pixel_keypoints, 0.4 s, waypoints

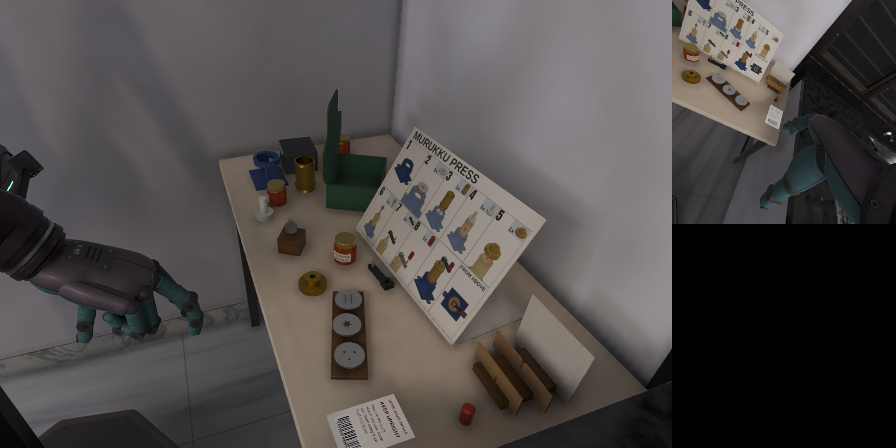R -222 116 519, -1 80 59, 98 -10 14, 96, tips 15 -12 123, 24 105 124, 6 106 125, -10 40 67, -21 39 62. Base. Camera 731, 1 -81 -59

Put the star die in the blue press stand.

R278526505253659504358640504t500500500i500500500m499500500r500500500l500500499 B571547529
